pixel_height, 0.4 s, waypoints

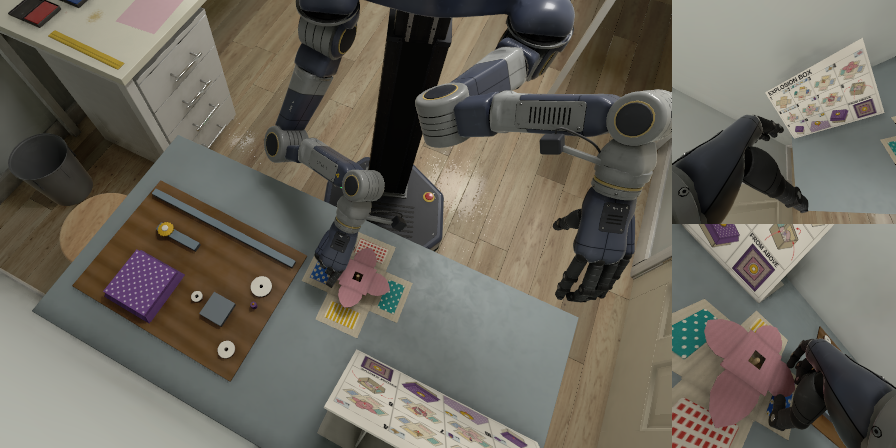R 10 983 358, -11 99 1, -38 -3 -92, 28, tips 16 18 107, 16 78 108, 6 44 65, -10 42 58, -21 41 52. L 364 639 251, 0 100 0, 14 0 99, 96, tips 15 12 123, 21 -106 124, 4 -106 125, -13 -107 122, -28 -104 102. Base. Camera 1020, 1 90 44, 100 -1 0

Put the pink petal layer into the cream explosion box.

R335271008500500500485t500504499i500494499m500500500r501500501l501499501 L561257381500500500500 B500500500
